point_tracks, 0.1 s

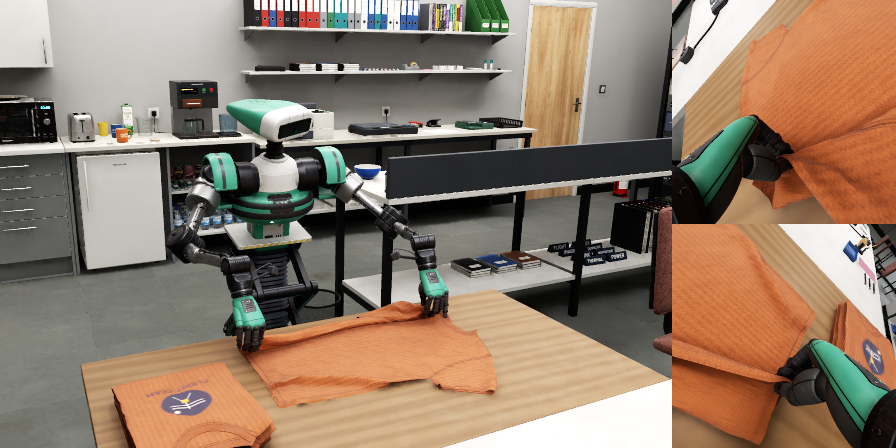R -222 328 1744, -8 91 40, 48 39 -78, 0, tips 14 38 125, 22 51 126, 3 51 126, -12 46 122, -27 49 109. L 280 278 2005, -7 90 42, -34 -42 84, 0, tips 16 -40 125, 22 -51 126, 5 -48 126, -12 -47 122, -28 -88 110. Base. Camera 819, 1 -97 -26
0: (254.4, 306.1, 1.696)
1: (251.5, 342.3, 1.752)
2: (254.4, 346.3, 1.736)
3: (0.014, 0.038, 0.125)
4: (0.022, 0.051, 0.126)
5: (0.003, 0.051, 0.126)
6: (-0.012, 0.046, 0.122)
7: (-0.027, 0.049, 0.109)
10: (430.1, 279.0, 1.954)
11: (423.7, 310.8, 2.013)
12: (426.6, 314.2, 1.996)
13: (0.016, -0.040, 0.125)
14: (0.022, -0.051, 0.126)
15: (0.005, -0.048, 0.126)
16: (-0.012, -0.047, 0.122)
17: (-0.028, -0.088, 0.110)
base: (0.000, 0.000, 0.000)

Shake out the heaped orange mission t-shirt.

0: (254.4, 306.1, 1.696)
1: (251.5, 342.4, 1.752)
2: (254.3, 346.3, 1.736)
3: (0.020, 0.078, 0.104)
4: (0.019, 0.027, 0.114)
5: (0.005, 0.039, 0.120)
7: (-0.027, 0.050, 0.109)
10: (430.7, 280.7, 1.954)
11: (424.2, 312.4, 2.013)
12: (427.2, 315.9, 1.996)
13: (0.017, -0.056, 0.116)
14: (0.020, -0.045, 0.122)
15: (0.004, -0.051, 0.123)
16: (-0.013, -0.055, 0.123)
17: (-0.028, -0.083, 0.110)
